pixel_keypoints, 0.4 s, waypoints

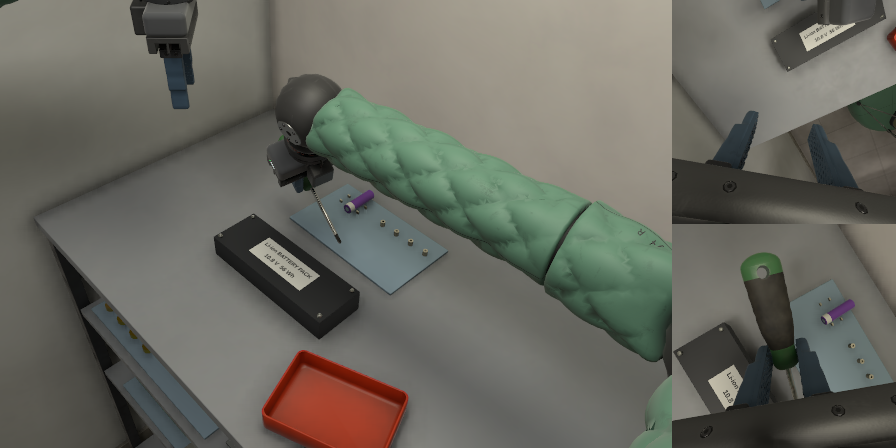R -43 -68 916, -6 33 94, 89 -40 20, 25. L -200 -180 777, -4 74 67, 8 67 -74, 52. Base. Camera 698, 4 -74 -67

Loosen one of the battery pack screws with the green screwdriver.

R406419459419417477432413464 L334159501329313505364278498 B500500500
